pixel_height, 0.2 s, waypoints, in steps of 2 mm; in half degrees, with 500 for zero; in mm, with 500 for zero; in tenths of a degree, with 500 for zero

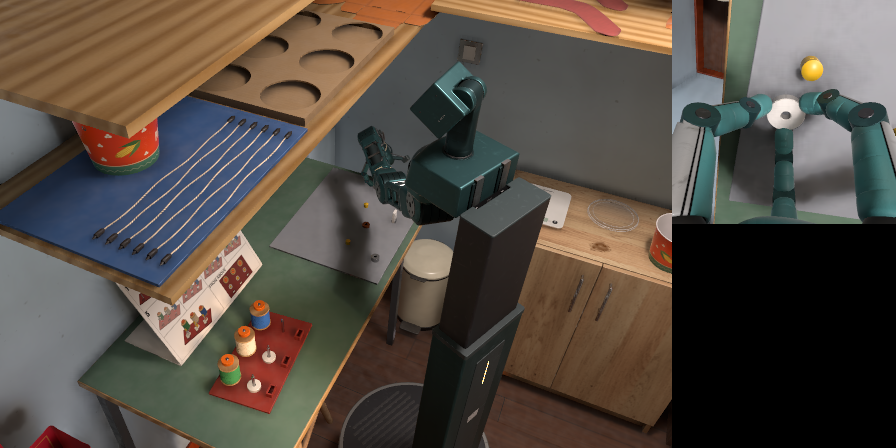R 163 1320 1720, 0 100 1, -63 0 -77, 29, tips 0 -21 152, 21 12 152, -20 12 152. Base. Camera 2223, 1 66 75, 100 -1 0

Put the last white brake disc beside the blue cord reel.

R377179460500500500485t500507497i492495497m510495496 B500500499
